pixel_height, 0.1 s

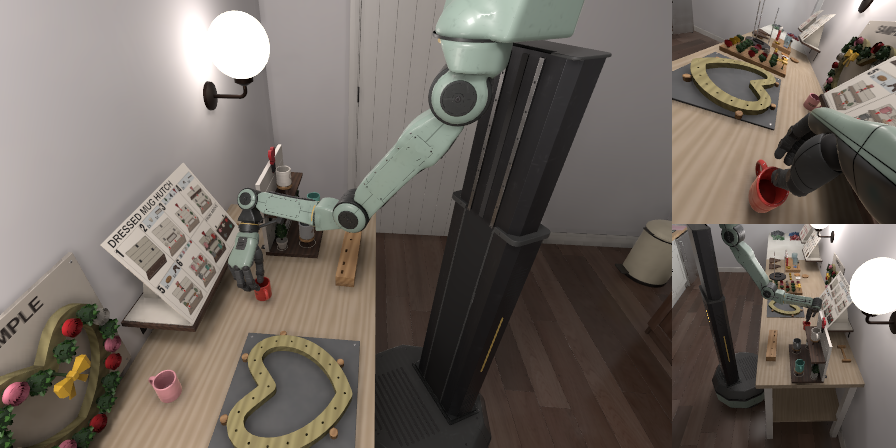R -257 812 820, 16 98 -6, -36 0 -93, 16, tips 19 38 149, 30 73 150, 8 74 150, -13 48 79. Base. Camera 896, 0 58 81, 100 1 0

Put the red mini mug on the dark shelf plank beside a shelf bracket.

R256282080500500500499t500500500i500500500m500499500r500500500 B500500500
